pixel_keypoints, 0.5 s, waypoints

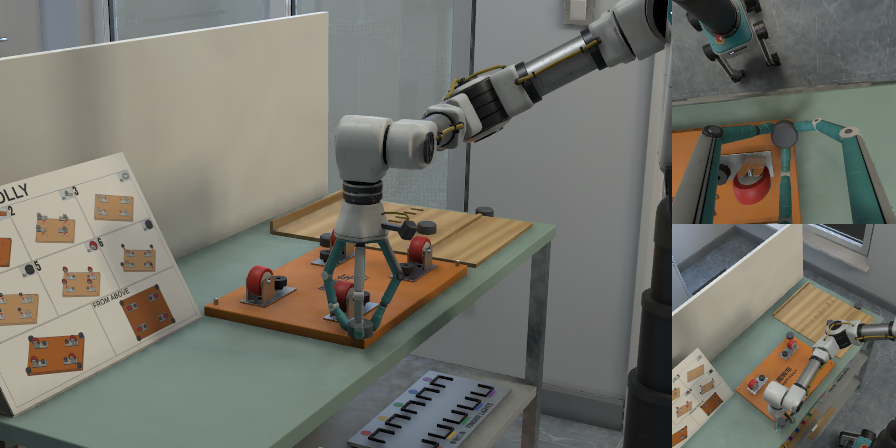R 37 159 1659, -1 96 27, -90 11 -42, 30, tips 0 -21 197, 19 11 197, -17 13 197. Base. Camera 636, 0 -96 -27

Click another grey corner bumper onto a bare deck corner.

R524543501545648504501659498t500544480i445469467m552467468 B500500500
